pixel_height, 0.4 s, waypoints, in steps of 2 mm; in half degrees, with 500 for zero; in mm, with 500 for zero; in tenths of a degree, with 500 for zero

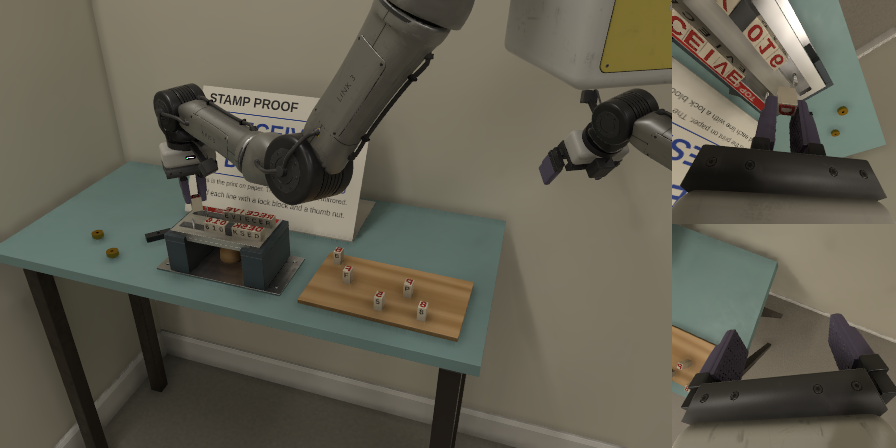R 441 461 958, -11 82 56, 98 0 19, 94. L -277 512 971, 0 100 0, -92 0 -39, 18. Base. Camera 1422, 0 52 86, 100 0 0

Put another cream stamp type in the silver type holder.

R571170481 L209194447499416500495 B500500500
